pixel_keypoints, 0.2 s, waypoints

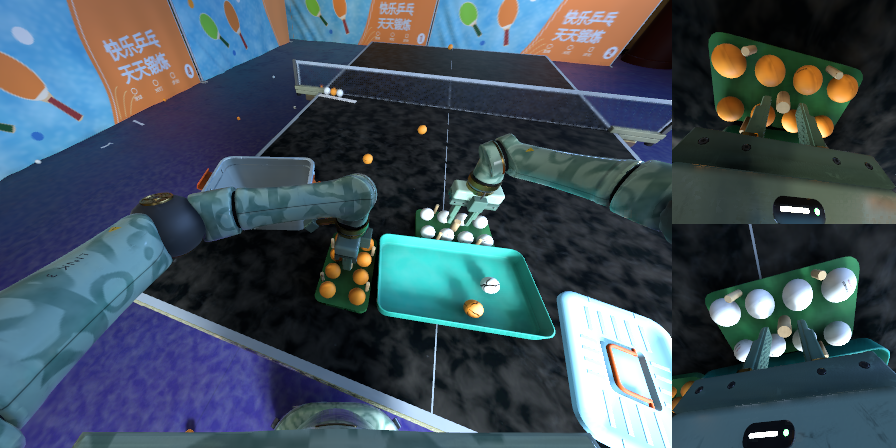R 352 -13 643, 0 64 77, 98 16 -13, 37. L 32 85 561, 1 64 77, 23 -74 63, 36. Base. Head 0 50. Camera 1299, 0 -64 -77

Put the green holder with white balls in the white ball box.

R641445501610490501631494501 L514504500 B500500500
